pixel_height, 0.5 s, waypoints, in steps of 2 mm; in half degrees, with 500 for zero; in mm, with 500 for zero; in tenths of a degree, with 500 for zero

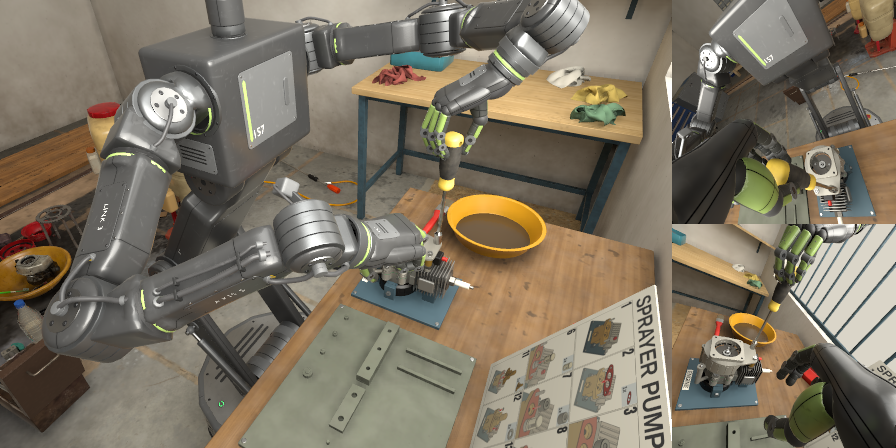R 72 435 481, 15 94 31, 83 -28 48, 46, tips 15 16 124, 24 77 126, 6 77 125, -10 40 66, -21 39 59. L 185 324 643, 1 100 -1, 99 -1 -17, 24, tips 16 -27 124, 19 -65 126, 4 -68 125, -12 -58 122, -28 -61 109. Base. Camera 1476, -1 60 80, 100 2 0

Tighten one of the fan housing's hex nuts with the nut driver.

R389262520500500500501t500500500i500500500m500500500r500500500l500500500 L451145576500500500487t500499500i504501500m500500500r500499500l500499500 B500500500
